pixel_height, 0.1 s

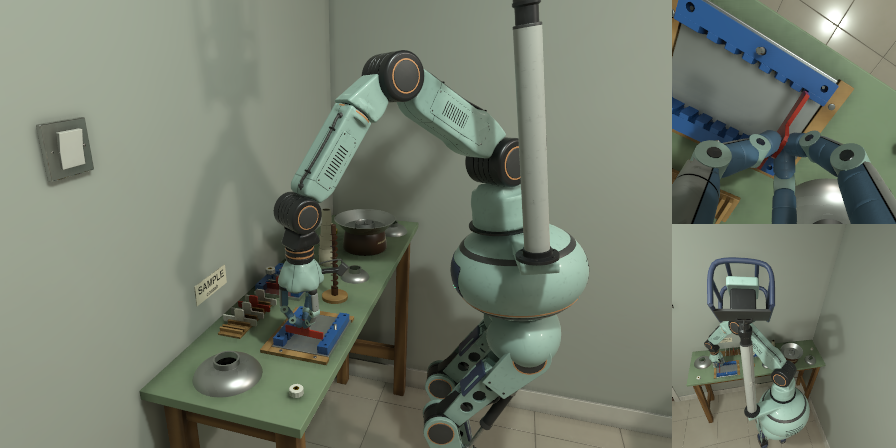R -81 562 964, 1 100 4, -33 4 -94, 1, tips 0 -11 147, 6 4 146, -6 4 146. Base. Camera 634, -1 33 94, 100 2 0

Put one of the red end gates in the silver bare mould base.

R303322067500500500499t500510495i492493494m508493494 B500500500
